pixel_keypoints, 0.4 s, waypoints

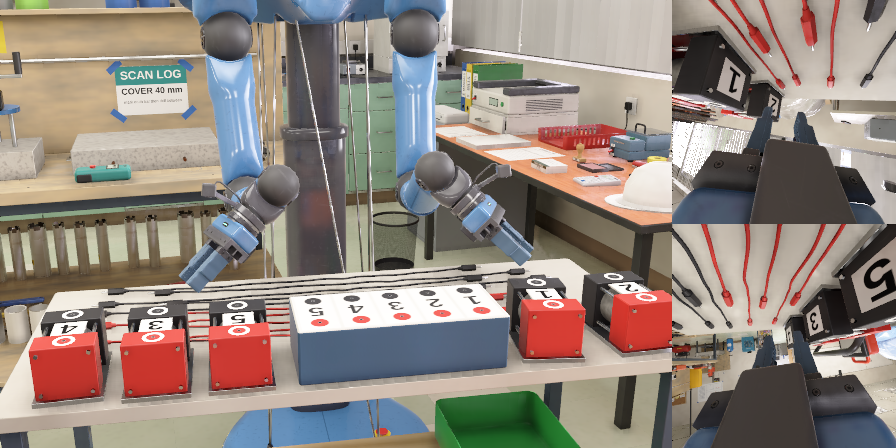R -248 96 1274, -65 74 -18, 51 25 -82, 28. L 347 54 1369, 73 69 -5, 33 -28 90, 33. Base. Camera 1399, -1 -96 -29

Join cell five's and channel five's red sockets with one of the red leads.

R395556480343626483351640482 L677519496726580490723594491 B500500500
